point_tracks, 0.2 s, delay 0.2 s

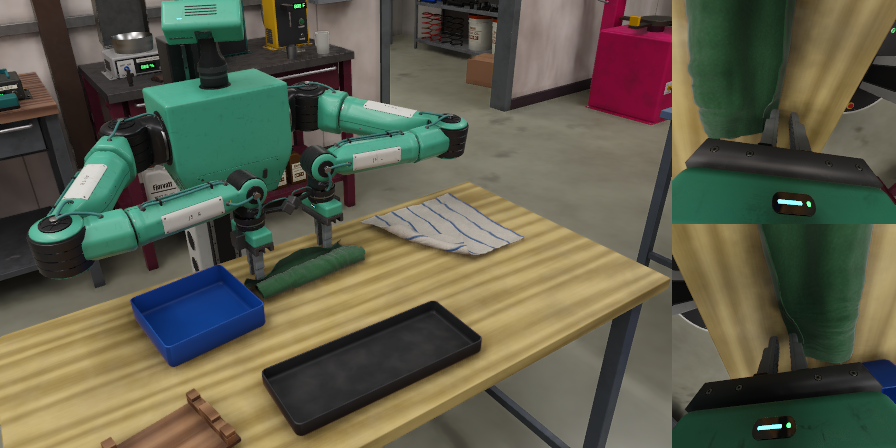R -182 108 1321, 4 88 48, 57 37 -73, 16. L -29 44 1424, 5 88 47, -58 -36 73, 16. Base. Camera 736, -4 -88 -48
0: (249.8, 224.2, 1.263)
1: (252.2, 266.6, 1.334)
2: (259.6, 273.4, 1.307)
10: (320.3, 196.9, 1.367)
11: (319.0, 237.9, 1.437)
12: (327.3, 243.4, 1.411)
base: (0.000, 0.000, 0.000)

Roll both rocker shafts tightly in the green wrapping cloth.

0: (248.5, 206.6, 1.248)
1: (250.9, 250.4, 1.319)
2: (258.3, 256.9, 1.292)
10: (319.3, 182.0, 1.341)
11: (318.0, 224.5, 1.410)
12: (326.4, 229.9, 1.384)
